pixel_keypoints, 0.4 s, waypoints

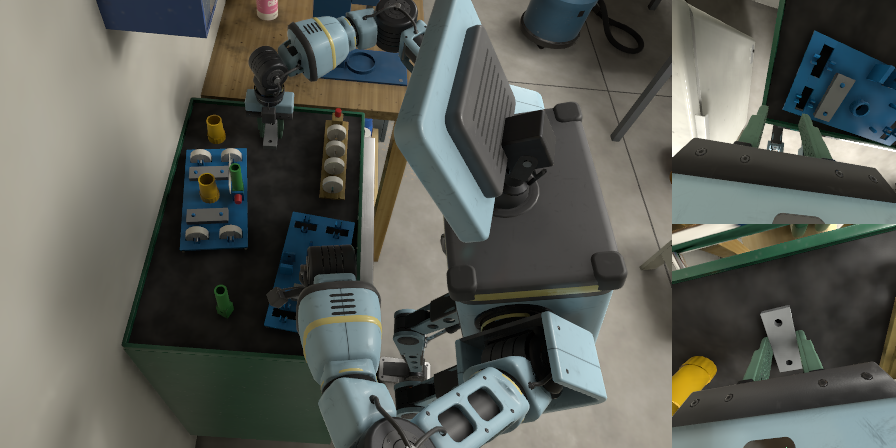R -164 -233 1338, -7 54 84, 100 6 5, 34. L -23 180 973, -8 55 83, 4 -83 55, 44. Base. Camera 1023, 7 -54 -84

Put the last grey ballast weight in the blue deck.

R433300486430353488438354487 L491601501487619501486668501 B500500500
